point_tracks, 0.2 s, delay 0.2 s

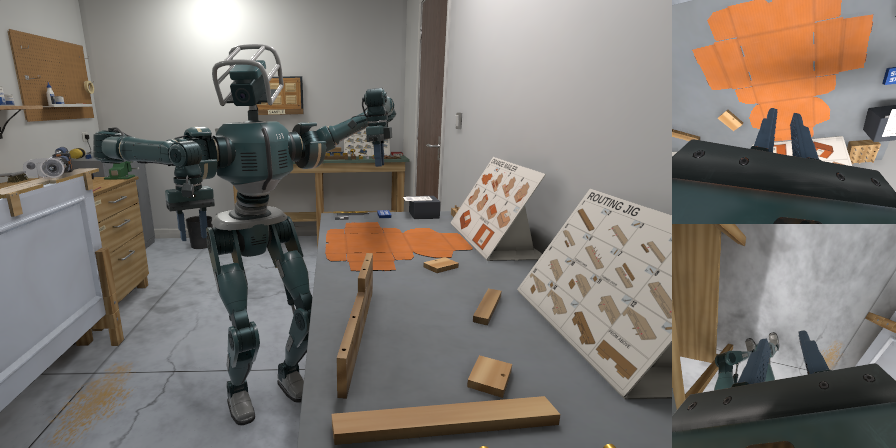R -371 27 1123, 1 96 27, -87 14 -48, 40. L 147 -207 1447, 9 97 23, 37 -24 90, 20. Base. Camera 472, -2 -96 -27
0: (188.1, 188.2, 1.091)
1: (204.3, 231.8, 1.138)
2: (180.7, 235.3, 1.109)
10: (376.4, 125.0, 1.420)
11: (380.4, 160.8, 1.465)
12: (377.1, 162.2, 1.429)
base: (0.000, 0.000, 0.000)

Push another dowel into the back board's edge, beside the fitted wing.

0: (188.3, 188.0, 1.091)
1: (204.4, 231.7, 1.138)
2: (180.8, 235.2, 1.109)
10: (398.0, 128.6, 1.470)
11: (399.8, 163.4, 1.514)
12: (403.5, 163.9, 1.475)
